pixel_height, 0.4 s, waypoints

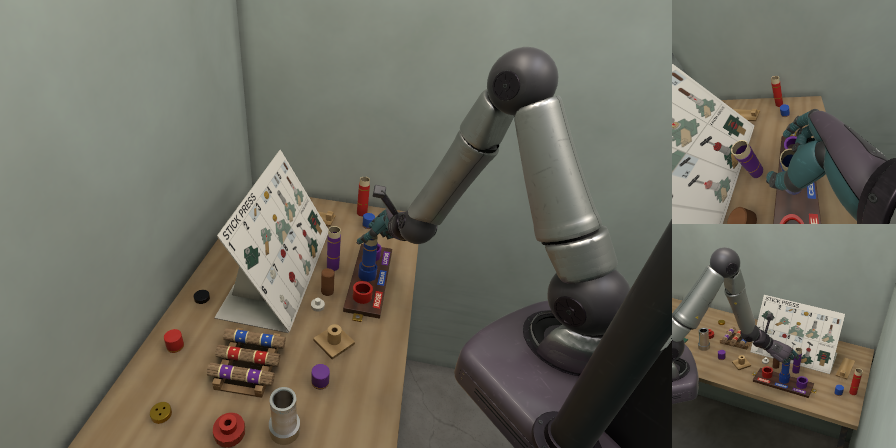R 105 677 909, -60 75 29, 44 0 90, 41, tips 15 8 124, 15 85 125, 6 43 73, -10 41 62, -22 39 57. Base. Camera 834, 2 58 81, 100 -4 0

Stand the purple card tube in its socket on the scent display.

R354223161499442498501t500500500i500500500m500500501r500499503l501499503
